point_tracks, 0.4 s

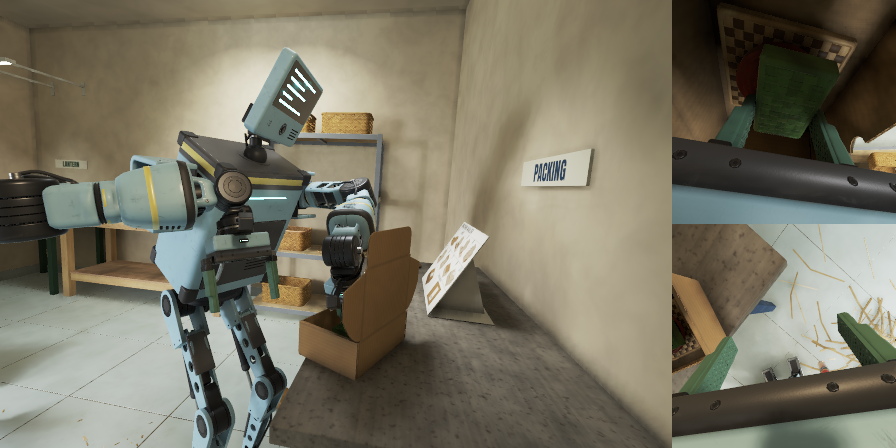R -168 140 598, 18 97 -13, -74 5 -67, 110. L 48 245 785, 17 89 41, -81 -11 58, 57. Base. Camera 391, 5 -99 -12
0: (236.5, 235.0, 0.614)
1: (275.6, 291.0, 0.642)
2: (210.9, 305.4, 0.555)
10: (346.8, 282.6, 0.735)
11: (341.6, 318.0, 0.807)
12: (368.0, 327.3, 0.762)
base: (0.000, 0.000, 0.000)

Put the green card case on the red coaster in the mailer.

0: (236.3, 235.1, 0.614)
1: (275.4, 291.1, 0.642)
2: (210.7, 305.5, 0.555)
10: (346.8, 285.9, 0.737)
11: (342.8, 321.4, 0.807)
12: (366.8, 329.9, 0.766)
